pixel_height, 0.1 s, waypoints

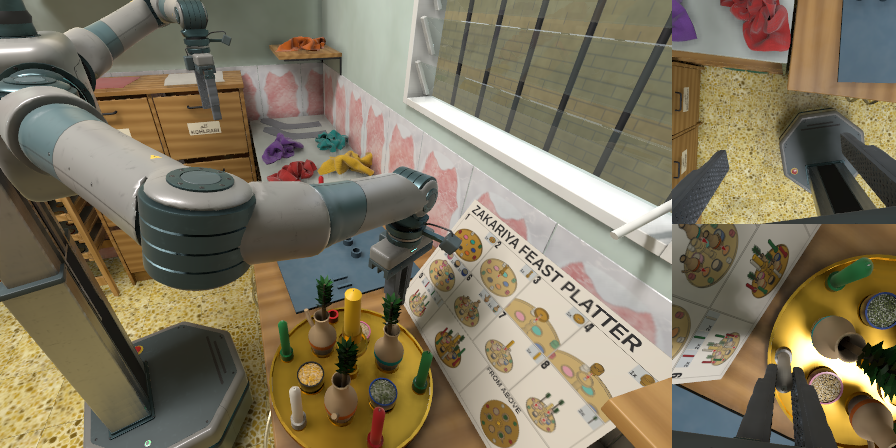R 121 526 474, 0 100 0, -75 0 -66, 17. L -400 308 1081, 0 100 0, 51 0 -86, 128. Base. Camera 633, 0 57 82, 100 0 0

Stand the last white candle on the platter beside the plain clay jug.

R393303099500499500483 L210109325500500500500 B500500500
